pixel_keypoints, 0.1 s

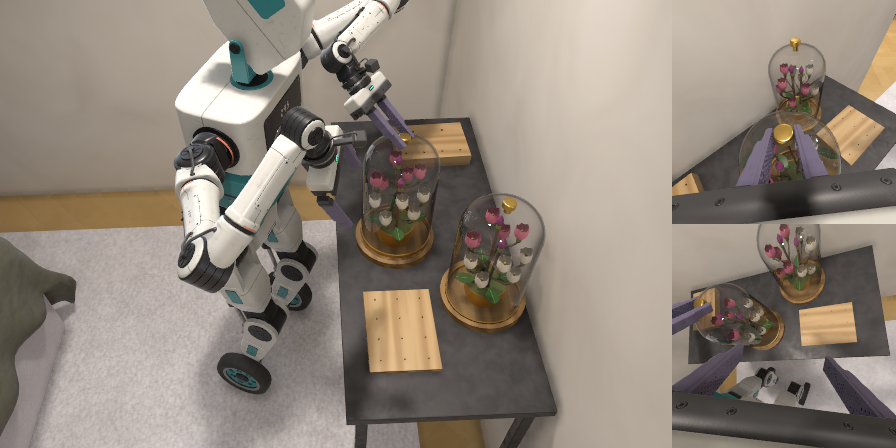R 30 -67 1243, 34 39 86, -15 92 -36, 128. L 168 -208 1447, 65 72 24, -52 65 -55, 31. Base. Camera 1336, -1 -66 -75

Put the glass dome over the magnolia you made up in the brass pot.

R494412500518406500508499500 L535315499562378500570364496 B500500500
